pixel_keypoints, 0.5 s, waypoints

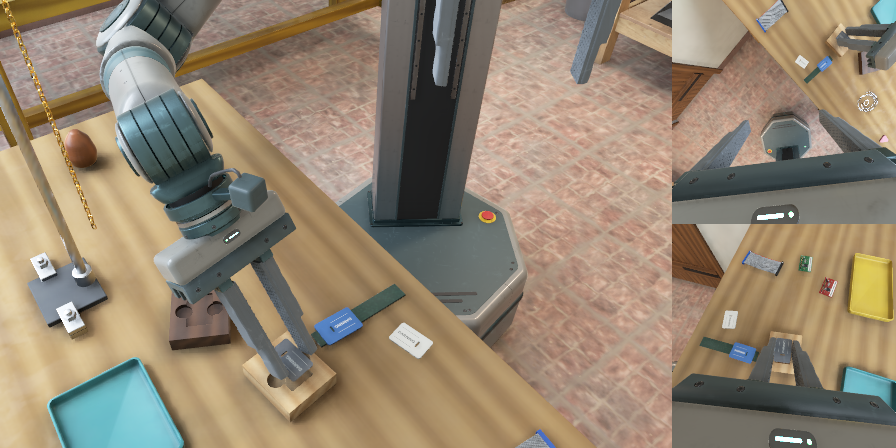R -49 138 655, 42 84 35, -71 54 -45, 29. L 174 -154 610, 0 70 71, -100 2 -1, 128. Camera 616, 0 -70 -71

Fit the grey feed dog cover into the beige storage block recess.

R396560521468677506437717510 L701111500599269500747266500
